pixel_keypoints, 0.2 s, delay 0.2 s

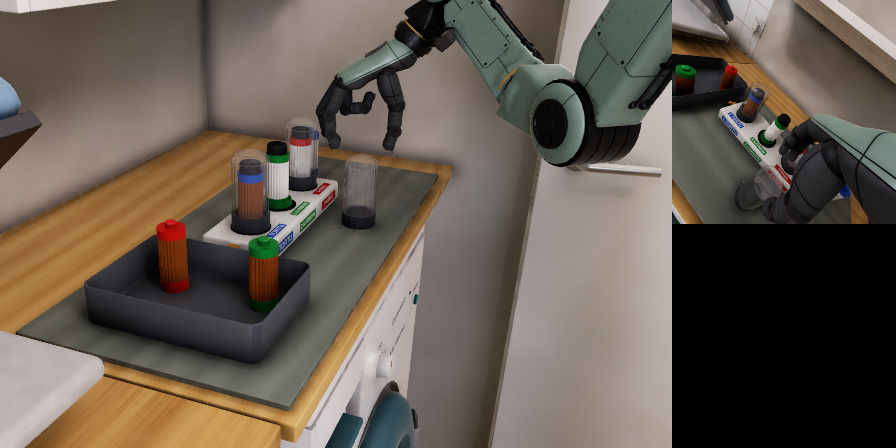R 42 -140 1097, -4 91 40, -100 -7 5, 68, tips 19 12 148, 31 100 150, 8 100 150, -13 49 80. Camera 474, 4 -91 -41

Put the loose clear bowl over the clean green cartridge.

R528300516548410516499405515t500501500i500499500m500500500r500500499
